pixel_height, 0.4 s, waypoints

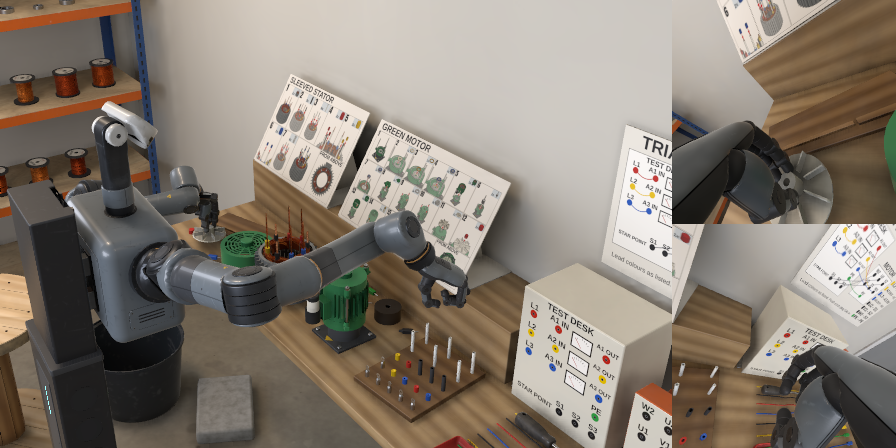R 229 999 1462, 0 100 -2, 100 0 7, 6, tips 17 31 108, 25 62 109, 6 44 75, -13 40 66. L -380 1228 2231, 0 100 -1, -27 -1 -96, 17, tips 16 -30 123, 25 -64 125, 6 -62 124, -13 -41 60. Base. Camera 1292, 0 48 88, 100 0 0

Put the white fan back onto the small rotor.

R443306293500500500499t500500500i499501500m500500500r500500500 L219210136500542500485t503480494i499511497m500509496r500499497 B500500500
